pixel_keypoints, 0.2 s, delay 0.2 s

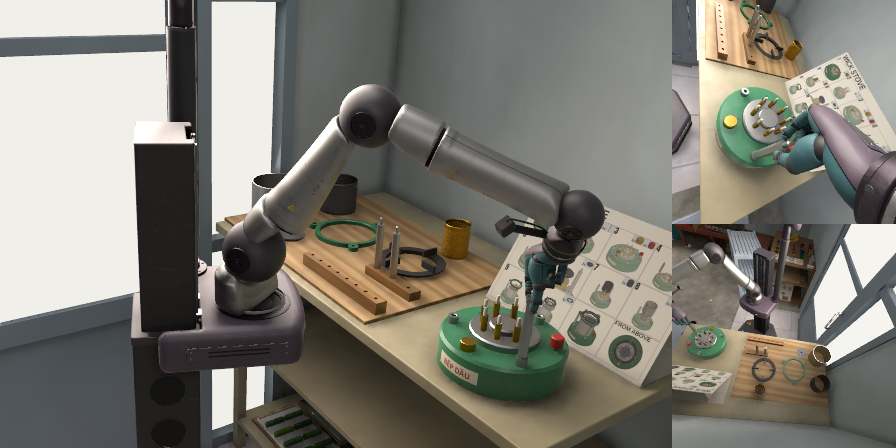R 345 136 1280, -6 93 36, 6 -36 93, 5, tips 14 31 124, 16 59 125, 7 44 74, -10 40 66, -21 39 59. Base. Camera 776, 6 -93 -37

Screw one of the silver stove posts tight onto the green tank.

R705520499690616505698612494t503522493i504479491m500500495r500500496l501500495 B500500500
